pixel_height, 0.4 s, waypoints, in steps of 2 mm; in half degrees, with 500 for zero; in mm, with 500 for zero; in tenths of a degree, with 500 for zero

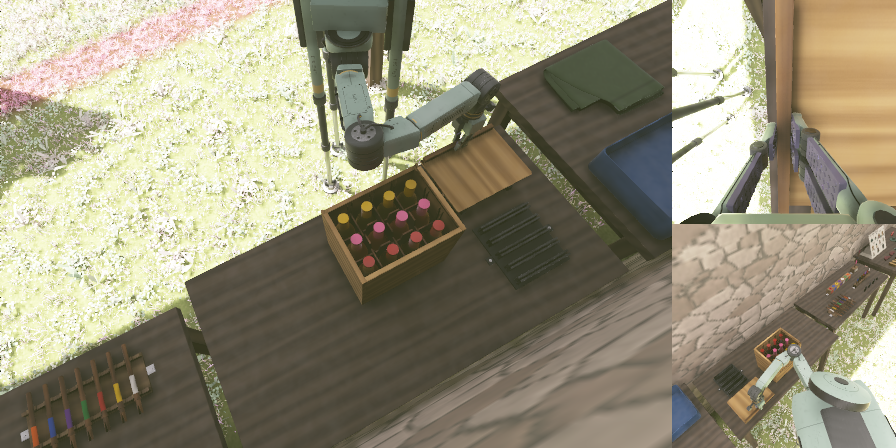R 336 1019 711, 0 100 1, 46 1 -89, 16. Base. Camera 1860, -6 92 39, 100 6 0

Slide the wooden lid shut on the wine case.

R468110496499500501484 B500500500
